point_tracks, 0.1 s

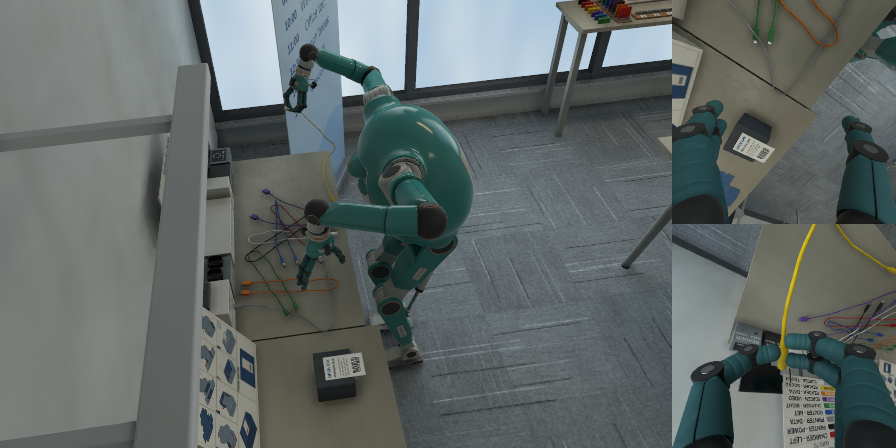R -178 -449 2393, -32 87 38, 64 49 -59, 3, tips 0 -12 130, 12 9 130, -12 9 131. L -40 139 1773, 4 73 68, 79 -44 43, 126, tips 0 75 145, 12 -74 147, -12 -74 147. Base. Camera 2312, -5 -73 -69
0: (299.0, 80.9, 2.347)
1: (288.4, 108.8, 2.400)
2: (291.9, 111.0, 2.386)
3: (0.000, -0.012, 0.130)
4: (0.012, 0.009, 0.130)
5: (-0.012, 0.009, 0.131)
10: (318.9, 241.3, 1.691)
11: (340.8, 258.8, 1.804)
12: (301.0, 282.3, 1.742)
13: (0.000, 0.075, 0.145)
14: (0.012, -0.074, 0.147)
15: (-0.012, -0.074, 0.147)
base: (0.000, 0.000, 0.000)

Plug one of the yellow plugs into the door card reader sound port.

0: (288.8, 91.8, 2.356)
1: (281.5, 118.5, 2.425)
2: (283.9, 120.8, 2.412)
3: (0.000, -0.004, 0.125)
4: (0.012, 0.003, 0.127)
5: (-0.012, 0.001, 0.127)
10: (318.9, 241.5, 1.691)
11: (340.8, 258.9, 1.804)
12: (301.0, 282.5, 1.742)
